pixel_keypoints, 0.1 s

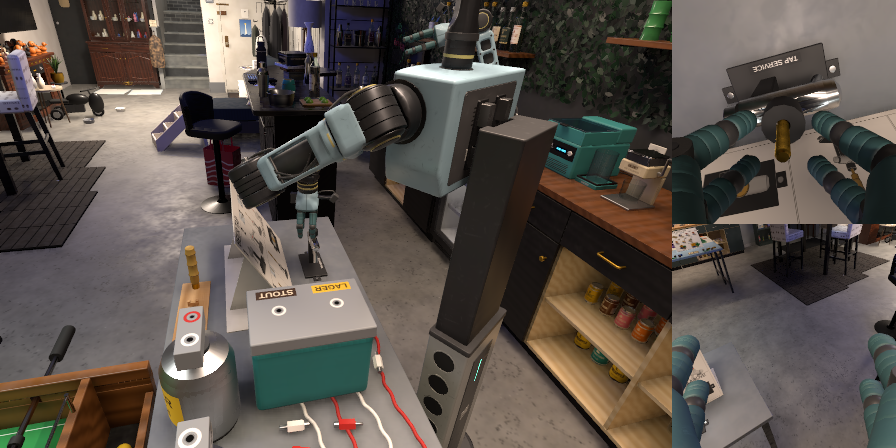R 247 -590 1277, -92 15 37, 29 -39 87, 112, tips 19 -66 131, 19 66 131, -19 66 131, -19 -66 131. L -88 18 1186, -4 87 49, -2 49 -87, 37, tips 19 26 131, 19 -26 131, -19 -26 131, -19 26 131. Base. Camera 735, 4 -87 -49

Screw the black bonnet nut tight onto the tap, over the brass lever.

R610215500571233500575233500 L472456492476515499467505485t500501500i500500500m500500500r500500500 B500500500
